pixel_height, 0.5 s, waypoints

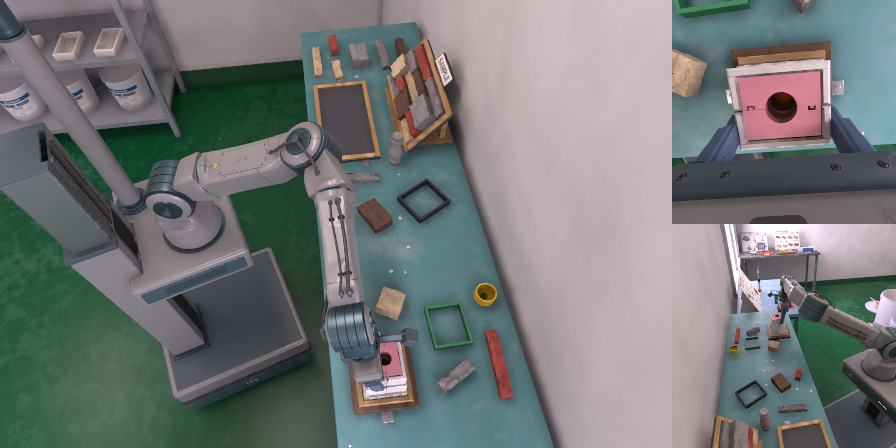R 40 910 251, 21 98 2, 10 0 -99, 86. Base. Camera 1019, -3 84 54, 100 4 0

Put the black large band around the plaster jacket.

R374361109500499500520 B500500500
